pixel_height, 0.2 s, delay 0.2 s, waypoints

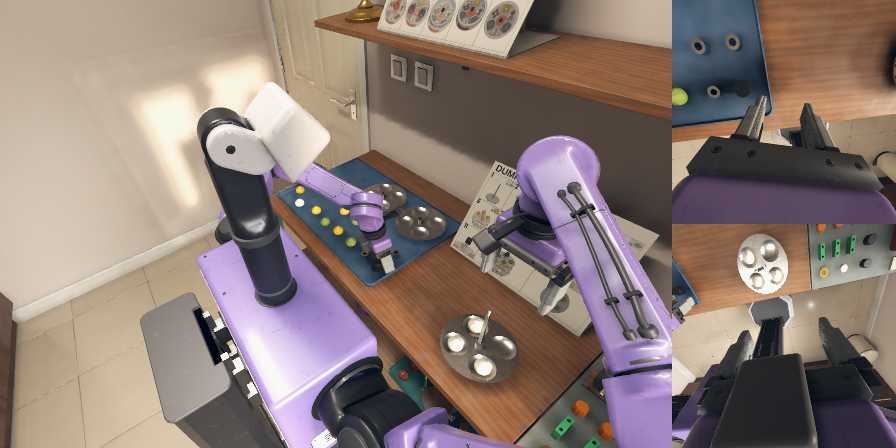R 239 465 359, 0 100 0, 55 0 -84, 94. L 62 745 680, 20 98 5, 29 -1 -96, 49. Base. Camera 863, -7 66 75, 99 10 0

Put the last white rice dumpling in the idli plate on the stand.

R516282398500500500500 L357238114497494513502 B500500500
